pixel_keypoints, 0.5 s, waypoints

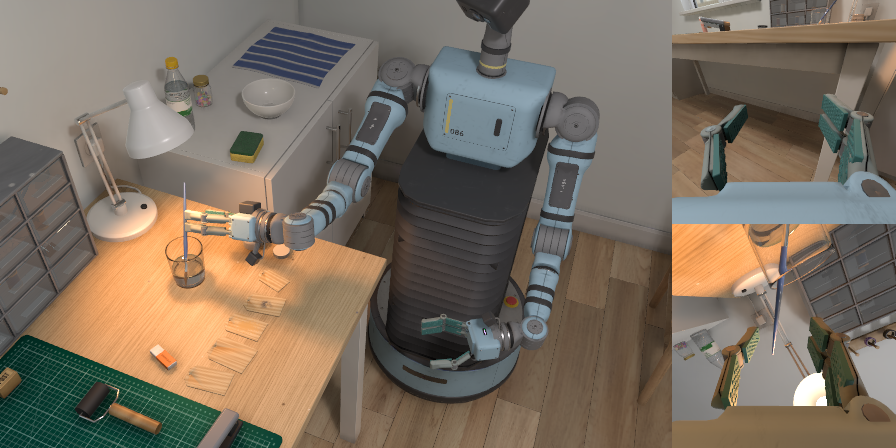R -285 -13 1397, -91 -12 39, -40 20 -89, 63. L 212 272 1464, -99 11 -2, -9 -68 73, 91. Camera 1846, 0 -73 -68

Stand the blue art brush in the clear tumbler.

R442497473404479479378493467 L645669500588649500598710500
